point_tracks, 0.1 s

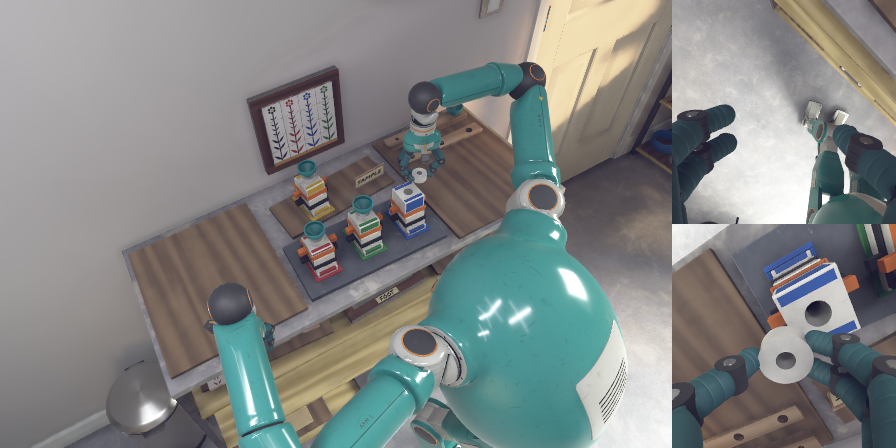R 217 -133 1302, 9 63 77, -100 9 4, 29, tips 0 -24 145, 12 23 147, -12 23 147. L -155 281 1002, 8 64 77, 40 -72 56, 70, tips 0 45 145, 12 -43 147, -12 -43 147. Base. Camera 1117, -8 -64 -77
0: (421.0, 136.2, 1.210)
1: (428.4, 170.8, 1.301)
2: (409.4, 172.6, 1.303)
3: (0.000, -0.024, 0.145)
4: (0.012, 0.023, 0.147)
5: (-0.012, 0.023, 0.147)
10: (244.4, 336.0, 0.910)
11: (268.1, 344.4, 1.028)
12: (246.0, 384.4, 0.977)
13: (0.000, 0.045, 0.145)
14: (0.012, -0.043, 0.147)
15: (-0.012, -0.043, 0.147)
base: (0.000, 0.000, 0.000)

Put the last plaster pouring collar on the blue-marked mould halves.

0: (413.5, 140.0, 1.199)
1: (418.4, 175.0, 1.291)
2: (405.1, 176.2, 1.292)
3: (0.000, -0.009, 0.140)
4: (0.012, 0.010, 0.143)
5: (-0.012, 0.010, 0.144)
10: (244.4, 336.0, 0.910)
11: (268.2, 344.3, 1.027)
12: (246.0, 384.5, 0.976)
13: (0.000, 0.046, 0.145)
